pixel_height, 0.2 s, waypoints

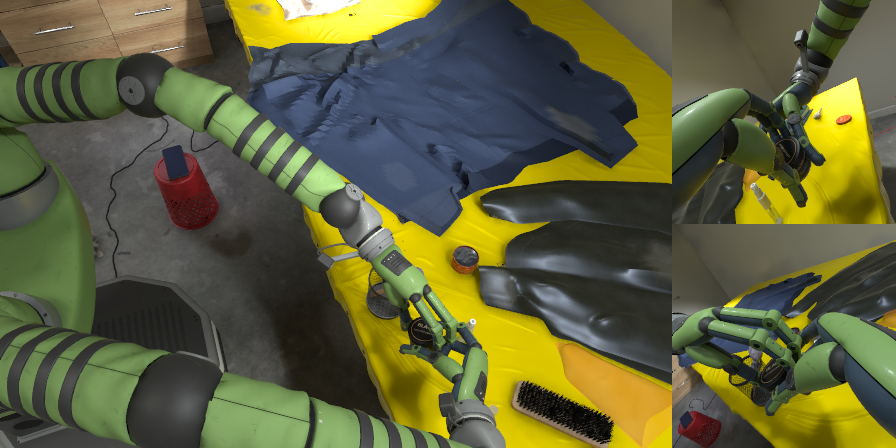R 137 760 283, -51 56 65, 77 -3 63, 31, tips 14 12 148, 13 79 145, 7 37 67. L 139 751 293, 37 81 -46, -56 59 58, 69, tips 15 4 144, 23 -79 144, 6 -81 144. Camera 889, -1 83 56, 100 1 0

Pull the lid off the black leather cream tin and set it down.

R420339129500500500485t501529499i505459487m500500500 L421332137500500500487t500485503i499508498m500506499
